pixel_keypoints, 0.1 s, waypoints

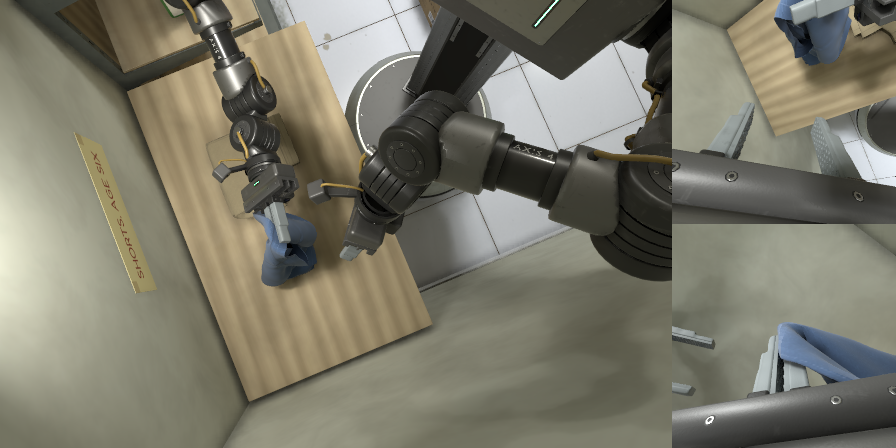R -96 24 877, 28 91 -31, -65 42 64, 3. L 28 17 793, -23 37 90, 27 -86 42, 60. Base. Camera 1226, 0 -7 -100

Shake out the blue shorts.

R429430498450514497440524501 L543461513519472508513540511 B500500500
